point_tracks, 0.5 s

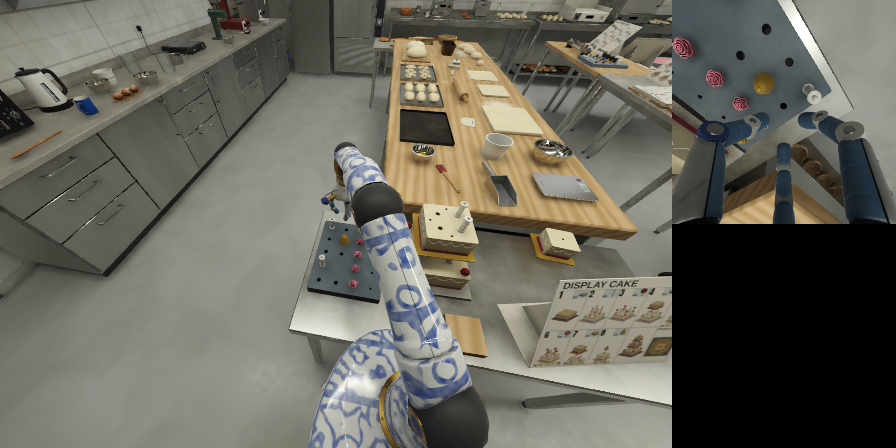R 31 -45 886, 0 65 76, -20 -74 64, 39, tips 0 -27 146, 24 14 147, -24 13 146. Base. Camera 800, 0 -65 -76
0: (343.9, 187.2, 0.795)
1: (344.7, 216.7, 0.868)
2: (341.3, 205.9, 0.905)
3: (0.000, -0.027, 0.146)
4: (0.024, 0.014, 0.147)
5: (-0.024, 0.013, 0.146)
base: (0.000, 0.000, 0.000)

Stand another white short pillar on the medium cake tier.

0: (330.9, 189.7, 0.831)
1: (332.4, 217.6, 0.905)
2: (329.7, 207.0, 0.942)
5: (-0.023, 0.013, 0.146)
